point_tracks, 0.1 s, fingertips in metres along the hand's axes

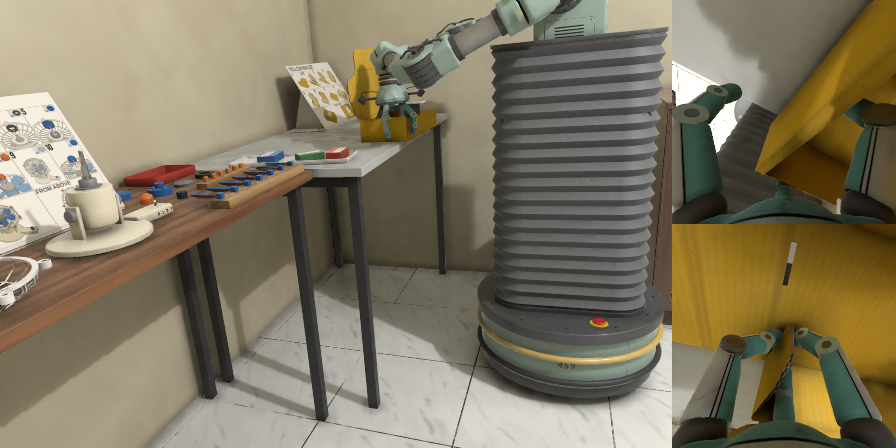R 228 -352 1901, 13 94 32, -68 32 -66, 0, tips 0 -10 145, 6 3 144, -4 3 144. L 186 -292 1675, 14 98 17, -57 -6 82, 104, tips 0 60 147, 52 -30 147, -52 -30 147. Base. Camera 1029, -10 -95 -30
0: (394.8, 92.6, 1.862)
1: (399.3, 125.7, 1.908)
2: (396.0, 126.8, 1.895)
3 thumb: (0.000, -0.010, 0.145)
4 index: (0.006, 0.003, 0.144)
5 middle: (-0.004, 0.003, 0.144)
10: (388.5, 93.7, 1.655)
11: (380.7, 133.4, 1.726)
12: (406.3, 130.1, 1.624)
13 thumb: (0.000, 0.060, 0.147)
14 index: (0.052, -0.030, 0.147)
15 middle: (-0.052, -0.030, 0.147)
base: (0.000, 0.000, 0.000)

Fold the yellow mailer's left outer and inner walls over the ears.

0: (395.7, 97.6, 1.865)
1: (404.0, 129.4, 1.921)
2: (394.6, 132.7, 1.883)
3 thumb: (0.000, 0.018, 0.125)
4 index: (-0.027, -0.016, 0.113)
5 middle: (0.027, -0.015, 0.113)
10: (395.5, 85.0, 1.643)
11: (380.1, 123.4, 1.713)
12: (409.8, 124.3, 1.624)
13 thumb: (0.000, 0.061, 0.147)
14 index: (0.052, -0.031, 0.147)
15 middle: (-0.053, -0.030, 0.147)
